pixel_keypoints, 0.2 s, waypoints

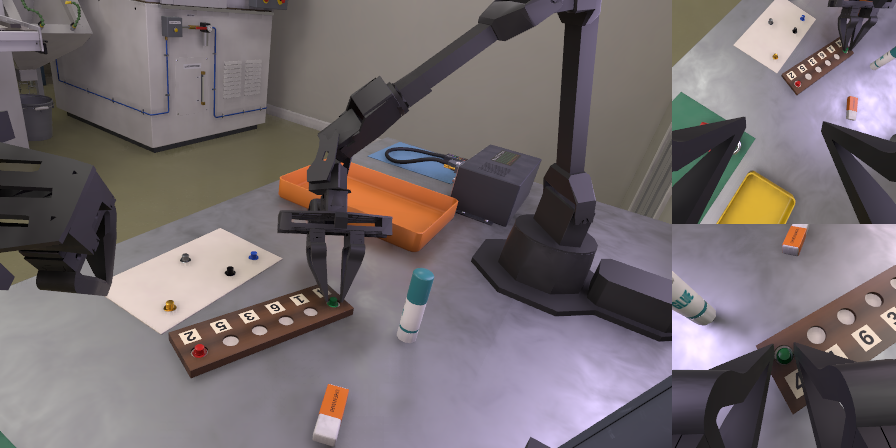R -3 89 580, -2 99 -17, -98 -5 -20, 17. L -184 38 284, 2 53 85, 100 5 -5, 66. Camera 369, 14 -88 -46

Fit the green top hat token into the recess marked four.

R498465499512600501480599499 L097405500277593500150582500
